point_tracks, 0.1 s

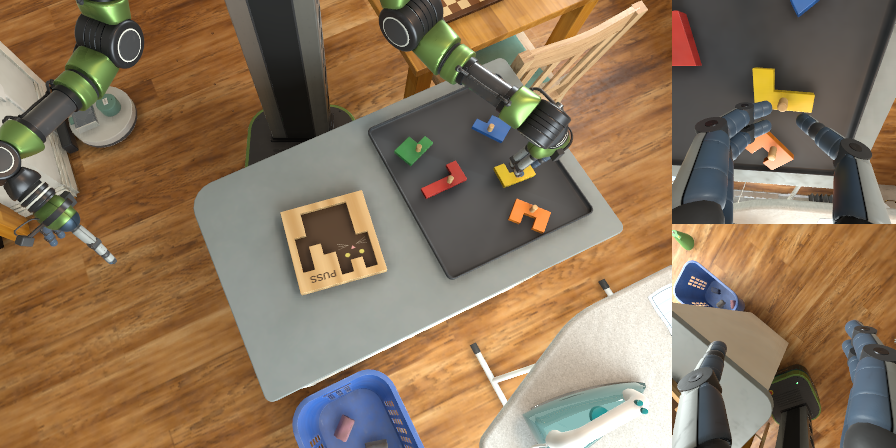R -545 50 979, 2 61 79, -92 -29 25, 126, tips 0 -75 146, 12 74 147, -12 74 147. L 470 -143 1119, -2 34 94, 94 -31 13, 27, tips 0 22 146, 12 -21 146, -12 -21 146. Base. Camera 1110, -4 -31 -95
0: (52.9, 210.9, 0.884)
1: (108.4, 257.0, 0.961)
2: (55.0, 236.1, 0.997)
3: (0.000, -0.075, 0.146)
4: (0.012, 0.074, 0.147)
5: (-0.012, 0.074, 0.147)
10: (549.4, 139.9, 1.006)
11: (534.9, 162.1, 1.122)
12: (518.2, 167.6, 1.116)
13: (0.000, 0.022, 0.146)
14: (0.012, -0.021, 0.146)
15: (-0.012, -0.021, 0.146)
base: (0.000, 0.000, 0.000)

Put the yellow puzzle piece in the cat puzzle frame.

10: (548.5, 140.9, 1.010)
11: (534.2, 162.9, 1.126)
12: (517.5, 168.4, 1.120)
13: (0.000, 0.023, 0.146)
